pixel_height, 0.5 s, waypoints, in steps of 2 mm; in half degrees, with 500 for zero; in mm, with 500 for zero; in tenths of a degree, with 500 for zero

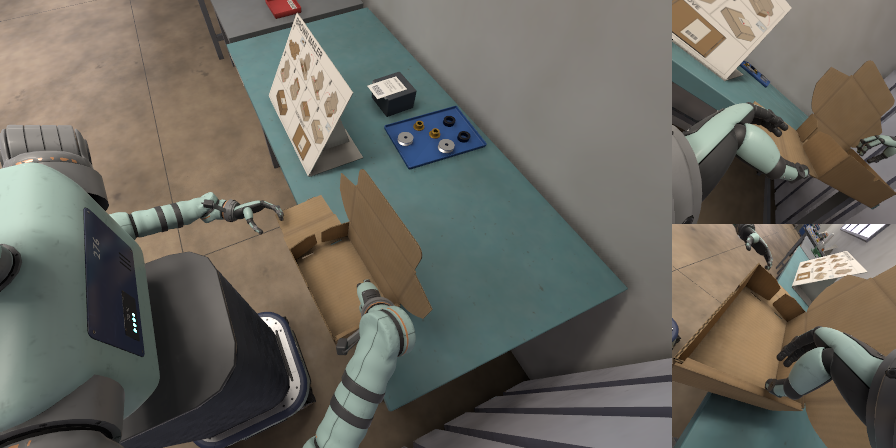R 49 714 201, 6 100 1, -17 0 99, 29, tips 12 19 104, 18 60 105, 3 61 105. L -205 771 449, 68 0 -74, -74 0 -68, 56, tips 13 -5 104, 18 -74 105, 3 -74 105. Base. Camera 1589, -2 87 50, 100 3 0

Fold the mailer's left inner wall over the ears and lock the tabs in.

R357299398501504499501t500500500i500501500m500500500 L269222409500500500501t500500500i500501500m500500500 B500500500
